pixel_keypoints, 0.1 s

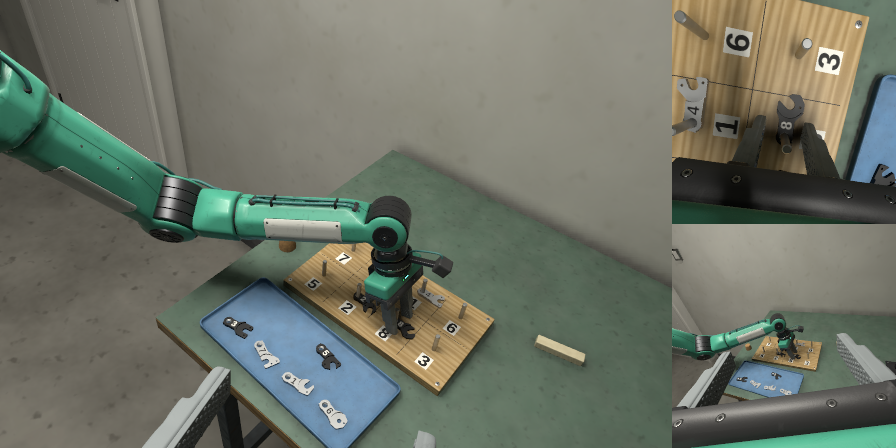R -13 111 287, 30 -41 86, 95 23 -22, 110. L 115 174 951, 15 84 52, -63 49 -60, 39. Camera 1617, 6 -73 -68

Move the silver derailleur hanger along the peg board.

R361946500 L557557492
